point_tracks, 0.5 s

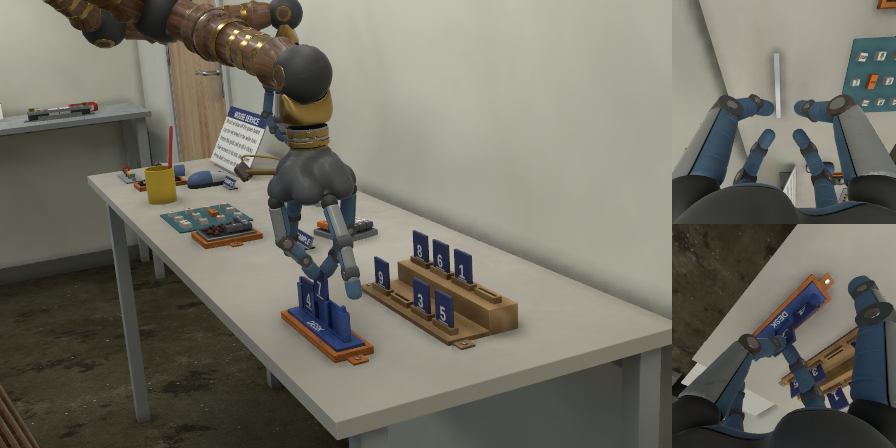R -24 63 1322, 8 96 27, 91 -18 38, 0, tips 0 -9 178, 117 0 177, 0 10 179, -117 0 177. L -98 -214 2145, 7 96 26, -39 27 -88, 48, tips 0 34 179, 33 0 179, 0 -34 179, -33 0 179. Camera 514, -7 -96 -26
0: (311.6, 186.8, 1.290)
1: (312.2, 267.4, 1.318)
2: (324.6, 264.7, 1.326)
3: (0.000, -0.009, 0.178)
4: (0.117, 0.000, 0.177)
5: (0.000, 0.010, 0.179)
6: (-0.117, 0.000, 0.177)
10: (289.8, 82.8, 2.114)
11: (287.7, 135.9, 2.115)
12: (300.1, 130.8, 2.175)
13: (0.000, 0.034, 0.179)
14: (0.033, 0.000, 0.179)
15: (0.000, -0.034, 0.179)
16: (-0.033, 0.000, 0.179)

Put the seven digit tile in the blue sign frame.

0: (311.9, 195.3, 1.293)
1: (312.6, 275.5, 1.322)
2: (325.0, 272.7, 1.329)
3: (0.000, 0.006, 0.169)
5: (0.000, -0.014, 0.163)
10: (289.9, 82.8, 2.114)
11: (287.7, 135.9, 2.115)
12: (300.1, 130.8, 2.175)
14: (0.034, 0.000, 0.179)
16: (-0.034, 0.000, 0.179)
